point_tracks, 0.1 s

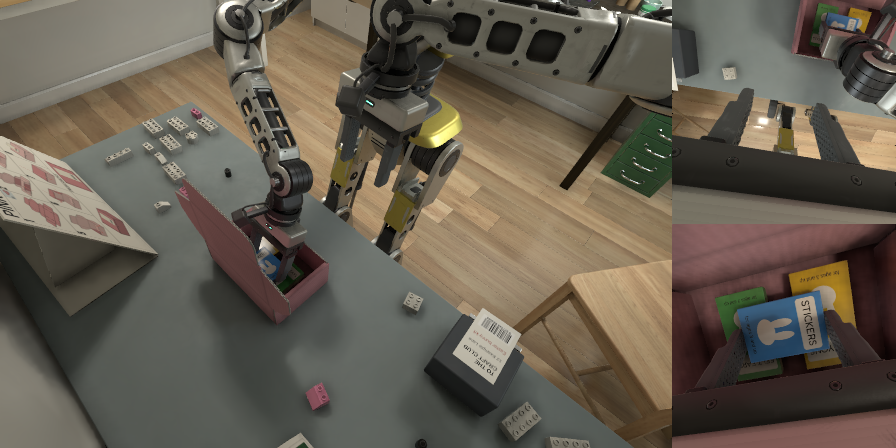R -144 80 774, -31 77 56, -71 -57 40, 79. L 42 -87 543, -15 68 71, -68 -59 42, 60. Base. Camera 699, 5 -62 -79
0: (278.9, 216.2, 0.707)
1: (281.7, 276.0, 0.754)
2: (251.4, 247.0, 0.793)
10: (383.1, 86.2, 0.457)
11: (344.4, 149.8, 0.560)
12: (383.5, 178.5, 0.526)
base: (0.000, 0.000, 0.000)

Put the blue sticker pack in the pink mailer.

0: (279.0, 216.1, 0.707)
1: (284.1, 278.3, 0.751)
2: (249.3, 244.9, 0.796)
10: (383.2, 86.2, 0.457)
11: (344.4, 149.8, 0.560)
12: (383.5, 178.5, 0.526)
